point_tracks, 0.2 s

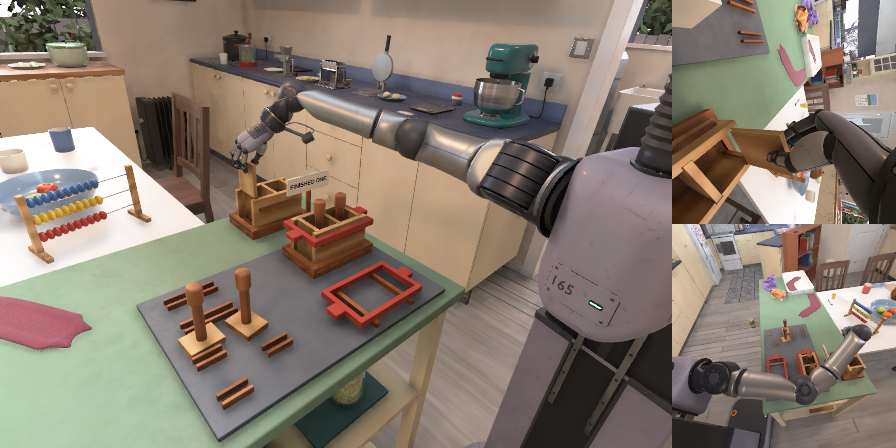R -214 -138 933, -32 63 71, -71 33 -62, 6, tips 13 29 105, 18 48 106, 3 48 105, -11 47 103. Base. Camera 514, 5 -87 -48
0: (255.6, 126.3, 0.848)
1: (251.5, 164.8, 0.941)
2: (242.2, 167.4, 0.924)
3: (0.013, 0.029, 0.105)
4: (0.018, 0.048, 0.106)
5: (0.003, 0.048, 0.105)
6: (-0.011, 0.047, 0.103)
base: (0.000, 0.000, 0.000)

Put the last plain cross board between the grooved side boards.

0: (256.0, 128.7, 0.851)
1: (250.7, 167.2, 0.942)
2: (243.7, 169.2, 0.930)
3: (0.013, 0.034, 0.104)
4: (0.018, 0.045, 0.105)
5: (0.003, 0.047, 0.105)
6: (-0.011, 0.045, 0.102)
